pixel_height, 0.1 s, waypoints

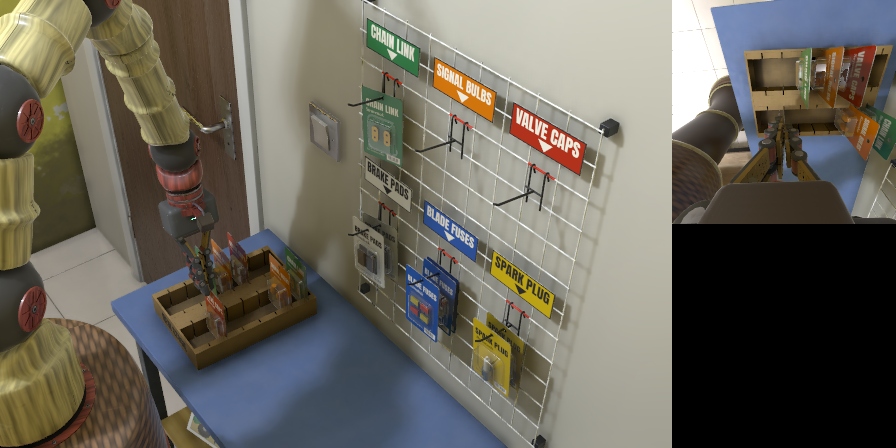R -254 1115 1188, 10 98 -15, 83 0 56, 0. Base. Camera 1249, -1 64 77, 100 1 0

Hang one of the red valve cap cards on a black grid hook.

R201265173501500499499 B500500500
